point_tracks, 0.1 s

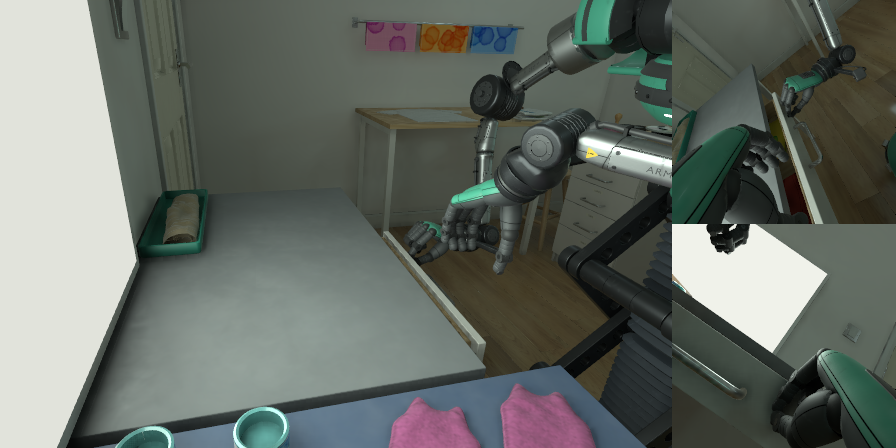R 156 80 893, -78 62 -12, -47 -70 -54, 0, tips 15 37 123, 19 48 123, 6 44 68, -10 41 60, -21 40 55. L 222 44 619, -2 92 40, 30 38 -87, 60, tips 15 -10 124, 21 -84 125, 4 -84 125, -12 -85 122, -28 -87 109. Base. Camera 1089, 2 -92 -39
0: (447.7, 225.9, 0.908)
1: (408.3, 262.8, 0.899)
2: (404.9, 256.8, 0.888)
3: (0.015, 0.037, 0.123)
4: (0.019, 0.048, 0.123)
5: (0.006, 0.044, 0.068)
6: (-0.010, 0.041, 0.060)
7: (-0.021, 0.040, 0.055)
10: (496.2, 175.3, 0.572)
11: (499.3, 264.3, 0.585)
12: (467.0, 240.8, 0.654)
13: (0.015, -0.010, 0.124)
14: (0.021, -0.084, 0.125)
15: (0.004, -0.084, 0.125)
16: (-0.012, -0.085, 0.122)
17: (-0.028, -0.087, 0.109)
base: (0.000, 0.000, 0.000)

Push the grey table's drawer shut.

0: (443.9, 226.8, 0.906)
1: (404.3, 263.6, 0.898)
2: (400.8, 257.5, 0.887)
3: (0.015, 0.040, 0.122)
4: (0.018, 0.055, 0.125)
6: (-0.010, 0.041, 0.061)
10: (495.3, 175.7, 0.572)
11: (498.6, 264.7, 0.585)
12: (466.3, 241.1, 0.655)
13: (0.015, -0.009, 0.124)
